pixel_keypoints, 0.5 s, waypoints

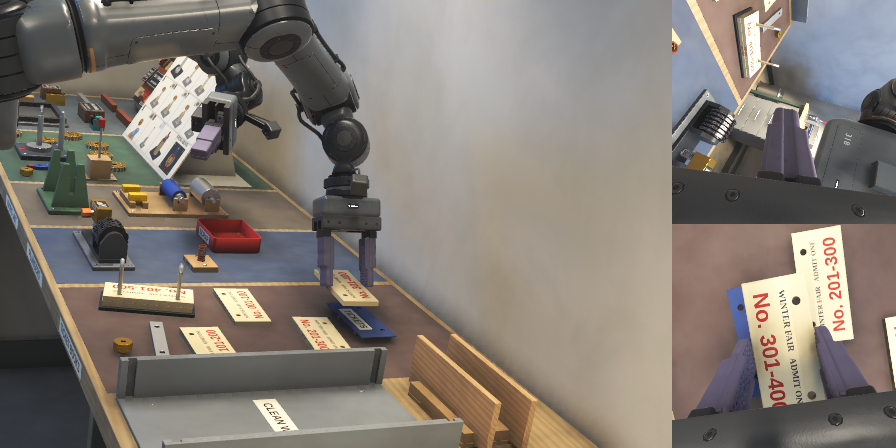R 16 83 1544, 0 99 -11, -92 -4 -38, 55. L -224 -121 1694, -23 56 -80, 7 -81 -59, 0. Base. Camera 577, 15 -95 -28

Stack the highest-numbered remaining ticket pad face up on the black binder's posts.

R509463500529581498490579501 L388339500365382500365398500 B400497500
